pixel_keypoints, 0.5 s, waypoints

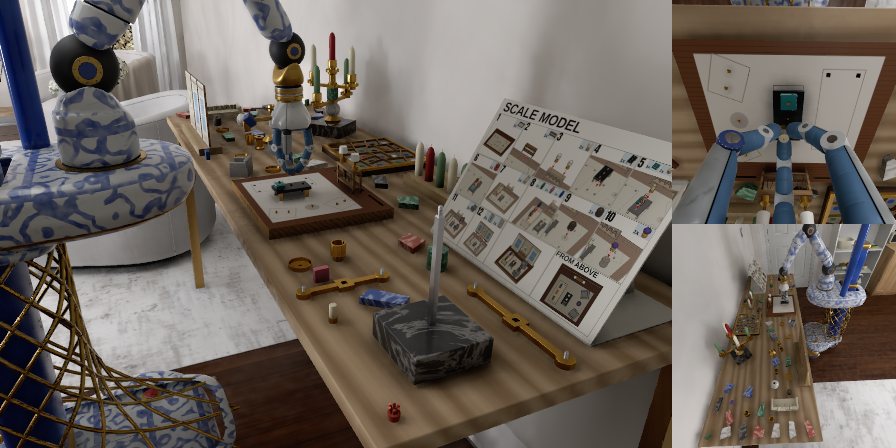R -98 -127 1219, 1 92 40, 11 -40 91, 8, tips 0 -12 146, 11 6 147, -10 6 147. Base. Camera 1231, 0 -92 -40

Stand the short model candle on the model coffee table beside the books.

R452341507454422510455418504t500503499i495498498m503498499 B500500500
